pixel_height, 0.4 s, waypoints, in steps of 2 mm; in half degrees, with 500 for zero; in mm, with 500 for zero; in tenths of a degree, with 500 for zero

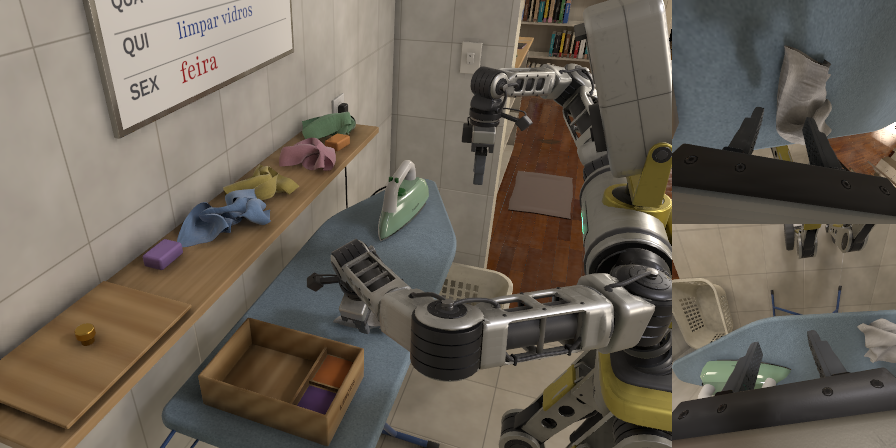R 317 542 1162, 0 100 0, -22 0 -98, 58. L 52 717 874, 16 90 40, 35 -43 83, 50. Base. Camera 1653, -1 50 87, 100 2 0

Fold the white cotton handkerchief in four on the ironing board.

R477172556 L364291475464476506500
